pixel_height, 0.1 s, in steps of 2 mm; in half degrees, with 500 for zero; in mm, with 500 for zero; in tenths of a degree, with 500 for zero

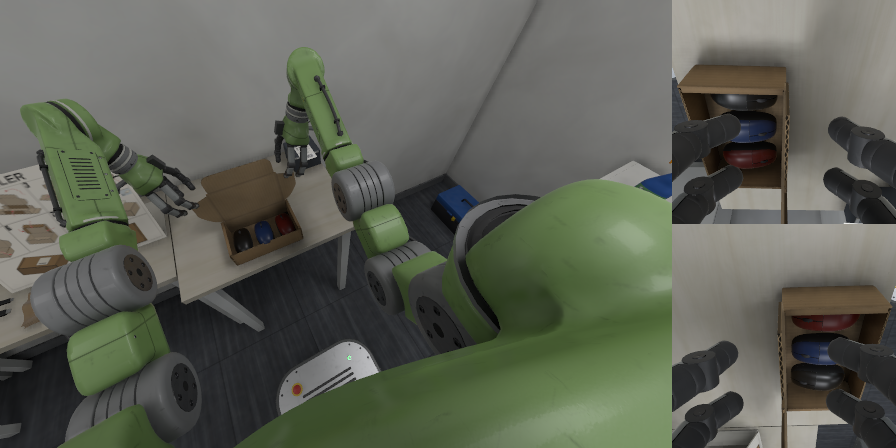R -141 481 532, -29 95 -15, 44 0 -90, 54, tips 18 -35 147, 18 35 147, -18 36 147, -18 -36 147. L -399 482 403, 29 95 14, -44 0 90, 53, tips 18 34 146, 18 -35 146, -18 -35 146, -18 35 146. Base. Camera 1465, 0 83 56, 100 0 0

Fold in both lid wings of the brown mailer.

R287165491500500500499t500500500i500500500m500500500r500500500 L186198491500500500501t500500500i500500500m500501500r500500500 B500500500
